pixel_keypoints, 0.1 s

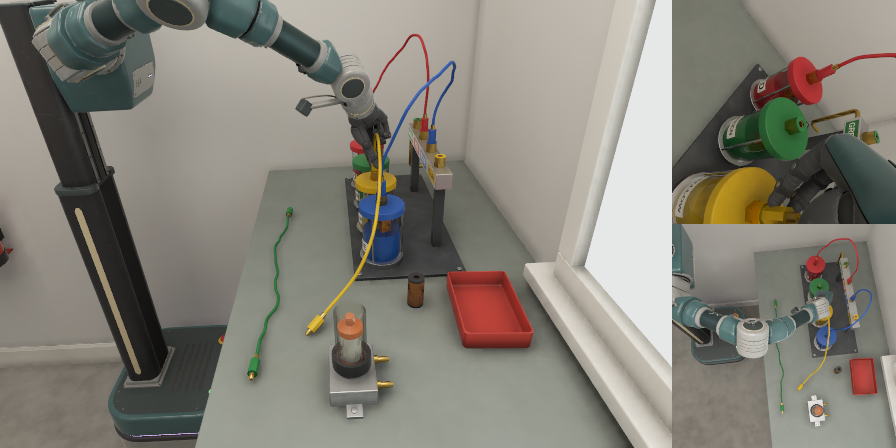R 84 -137 1000, 35 88 34, 8 -39 92, 6, tips 10 31 123, 21 54 125, 3 50 124, -10 43 56, -22 42 51. Base. Camera 1356, -5 -87 -49

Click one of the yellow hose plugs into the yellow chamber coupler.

R518341506535420509535417503t508531488i499485494m503488493r500500500l501499501 B500500500
